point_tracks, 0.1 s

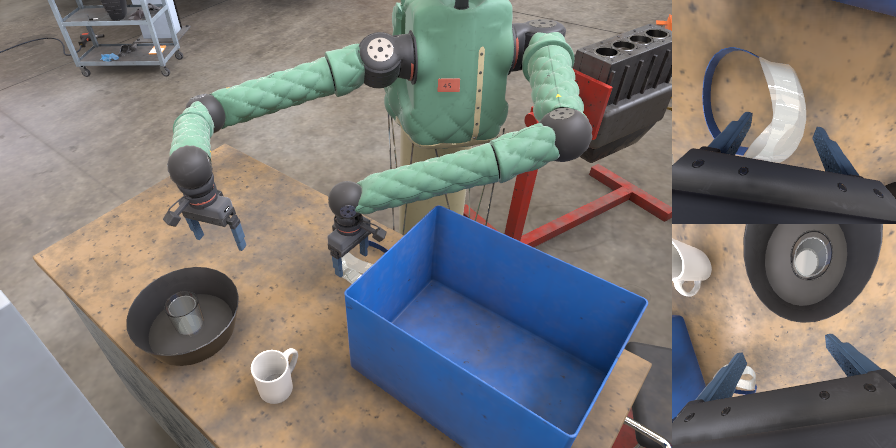R -268 34 1178, 14 72 68, -90 -19 38, 110. L 40 97 1322, 7 73 68, -69 53 -50, 85. Camera 1035, -7 -74 -67
0: (202.6, 198.6, 1.096)
1: (242.3, 243.6, 1.153)
2: (196.4, 232.2, 1.203)
10: (348.1, 226.6, 1.241)
11: (336.7, 271.9, 1.296)
12: (363.8, 249.1, 1.349)

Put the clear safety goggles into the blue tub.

0: (202.5, 198.8, 1.097)
1: (242.2, 243.7, 1.153)
2: (196.3, 232.3, 1.203)
10: (348.0, 226.3, 1.242)
11: (342.0, 267.4, 1.306)
12: (358.8, 253.3, 1.339)
